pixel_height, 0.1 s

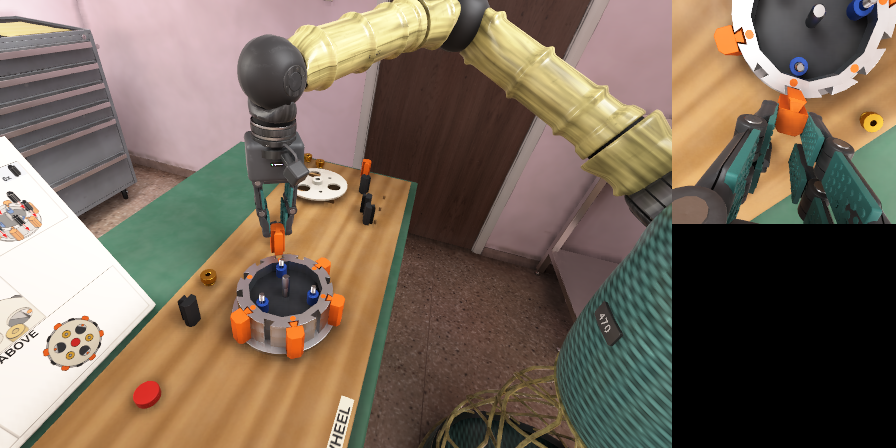R -69 335 442, 1 100 0, -96 1 -28, 22. Camera 463, 6 60 80, 99 -10 0

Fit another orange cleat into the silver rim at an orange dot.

R276219126500500500478
